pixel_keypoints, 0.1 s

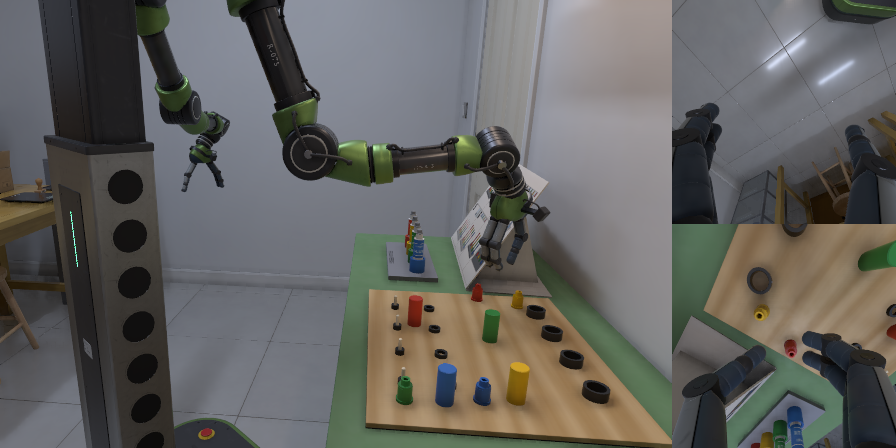R 346 73 979, -4 97 26, -82 11 -56, 37, tips 0 -28 145, 12 27 147, -12 27 146. L -498 -143 1767, -2 97 26, -70 17 -69, 126, tips 0 75 145, 12 -74 147, -12 -74 147. Base. Camera 433, 2 -97 -26

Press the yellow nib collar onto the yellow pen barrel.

R690483506692562507673569505t500500500i500500500m500501500 L365394500 B500500500
